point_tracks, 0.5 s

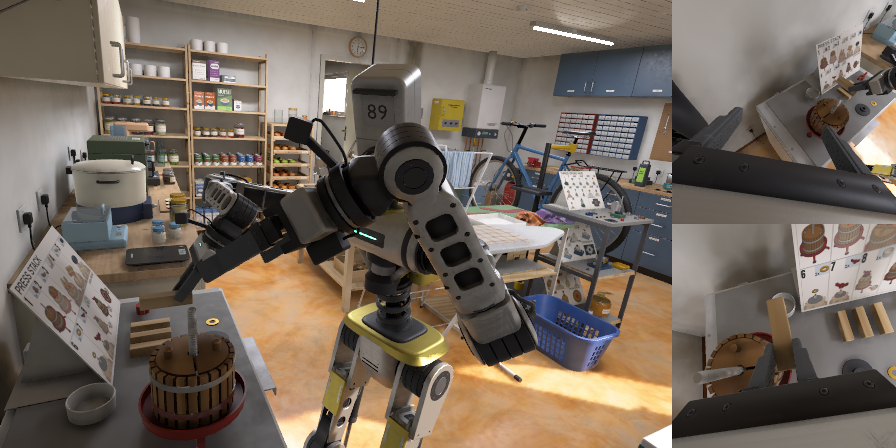R -324 142 840, -58 81 -2, -42 -28 86, 24. L -102 39 451, -82 47 31, 32 -7 95, 110. Base. Camera 601, 7 -96 -28
0: (213.3, 244.2, 0.843)
1: (180.2, 295.7, 0.821)
2: (178.4, 286.8, 0.859)
10: (332.3, 205.8, 0.414)
11: (270.9, 250.3, 0.513)
12: (208.2, 268.3, 0.390)
base: (0.000, 0.000, 0.000)

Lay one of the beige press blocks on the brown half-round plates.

0: (238.2, 234.7, 0.754)
1: (201.4, 291.1, 0.736)
2: (199.0, 283.4, 0.766)
10: (332.4, 205.8, 0.414)
11: (271.0, 250.2, 0.513)
12: (208.3, 268.2, 0.390)
